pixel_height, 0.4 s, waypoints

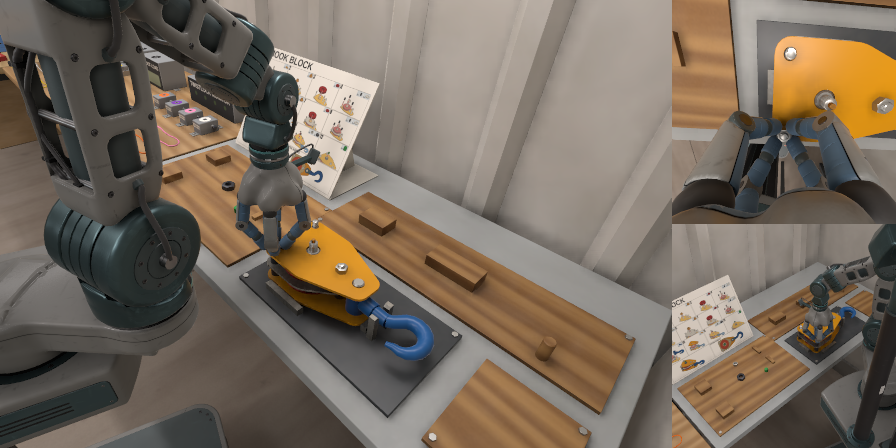R -88 449 539, 0 100 -1, 6 -1 -100, 16, tips 0 -17 156, 17 0 156, 0 18 156, -17 0 157. Base. Camera 540, 3 60 80, 100 -5 0

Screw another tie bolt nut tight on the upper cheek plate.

R274239093500537500485t500504498i492500496m500493496r510500495 B500500500
